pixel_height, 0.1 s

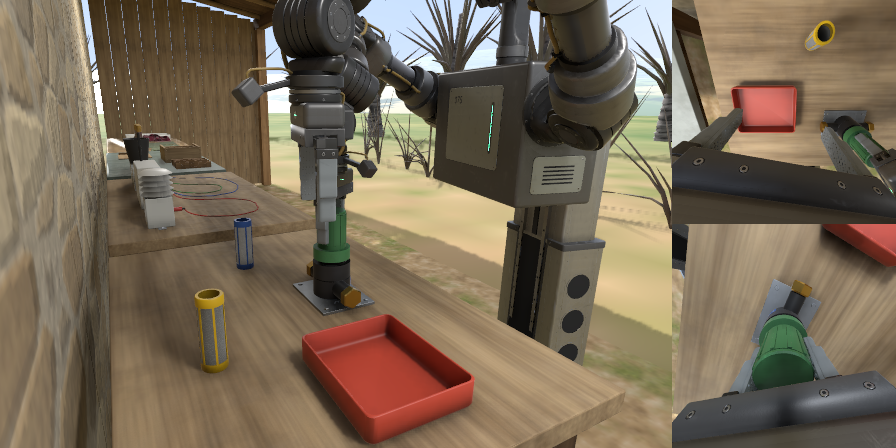R -10 243 801, 0 100 0, -43 0 -90, 55. L -25 121 544, 0 100 0, -24 0 97, 110. Base. Camera 373, 0 27 96, 100 0 0

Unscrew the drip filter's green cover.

R331232130500434500490 L316199252 B500500500
